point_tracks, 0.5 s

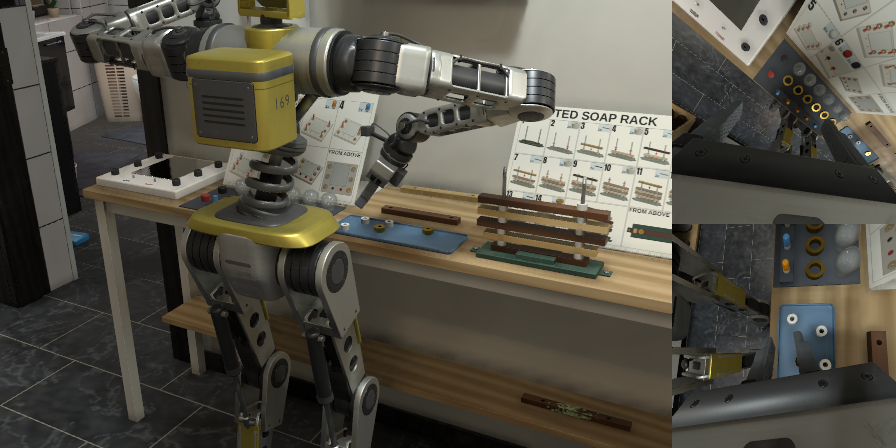R 62 -55 1752, -51 73 46, 31 -35 88, 27. L -305 -353 1924, 3 93 36, 100 -2 -3, 110. Base. Camera 670, -4 -93 -36
0: (391.0, 157.9, 1.696)
1: (359.4, 201.9, 1.731)
2: (365.3, 195.2, 1.773)
10: (208.0, 31.8, 1.881)
11: (238.5, 80.3, 1.922)
12: (186.5, 81.9, 1.926)
base: (0.000, 0.000, 0.000)

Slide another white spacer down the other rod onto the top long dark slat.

0: (370.4, 163.1, 1.736)
1: (340.1, 206.6, 1.768)
2: (345.1, 199.6, 1.810)
10: (207.9, 31.9, 1.881)
11: (238.4, 80.4, 1.922)
12: (186.4, 82.0, 1.926)
